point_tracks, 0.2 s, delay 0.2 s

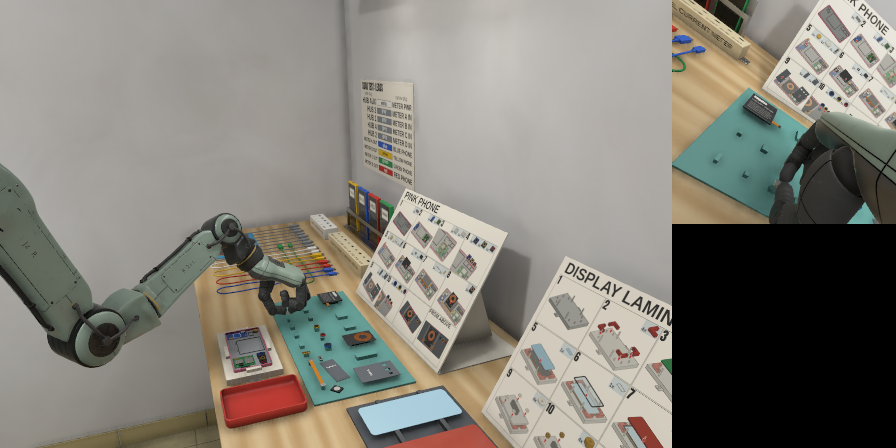R -111 212 1291, 8 95 30, 97 -14 18, 0, tips 22 45 129, 25 66 132, 8 52 82, -13 49 74. Camera 603, -5 -95 -29
0: (281.8, 266.1, 1.255)
1: (283.2, 314.4, 1.289)
2: (291.7, 312.9, 1.292)
3: (0.022, 0.045, 0.129)
4: (0.025, 0.066, 0.132)
5: (0.008, 0.052, 0.082)
6: (-0.013, 0.049, 0.074)

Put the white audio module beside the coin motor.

0: (273.3, 262.6, 1.234)
1: (275.0, 311.7, 1.269)
2: (283.6, 310.2, 1.272)
3: (0.023, 0.047, 0.127)
4: (0.026, 0.064, 0.130)
5: (0.008, 0.052, 0.083)
